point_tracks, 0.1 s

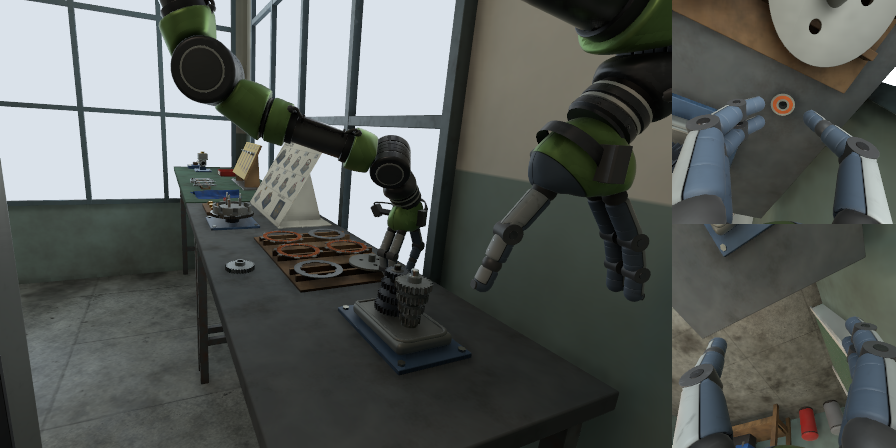R 218 55 378, -6 97 24, 100 4 8, 126, tips 0 -75 146, 12 74 147, -12 74 147. L 136 95 797, -6 97 24, 72 -12 69, 42, tips 0 30 145, 12 -29 146, -12 -29 146. Base. Camera 319, 6 -97 -24
0: (581.7, 155.9, 0.350)
1: (484.3, 275.9, 0.373)
2: (624.5, 280.8, 0.384)
3: (0.000, -0.075, 0.146)
4: (0.012, 0.074, 0.147)
5: (-0.012, 0.074, 0.147)
10: (406.3, 212.3, 0.768)
11: (408.9, 265.5, 0.818)
12: (391.2, 271.6, 0.776)
13: (0.000, 0.030, 0.145)
14: (0.012, -0.029, 0.146)
15: (-0.012, -0.029, 0.146)
base: (0.000, 0.000, 0.000)

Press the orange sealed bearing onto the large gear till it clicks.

0: (581.9, 155.9, 0.350)
1: (484.4, 275.9, 0.373)
2: (624.6, 280.9, 0.384)
10: (405.2, 221.5, 0.773)
11: (406.5, 274.3, 0.819)
12: (391.7, 279.8, 0.784)
13: (0.000, 0.020, 0.142)
14: (0.012, -0.021, 0.145)
15: (-0.012, -0.021, 0.145)
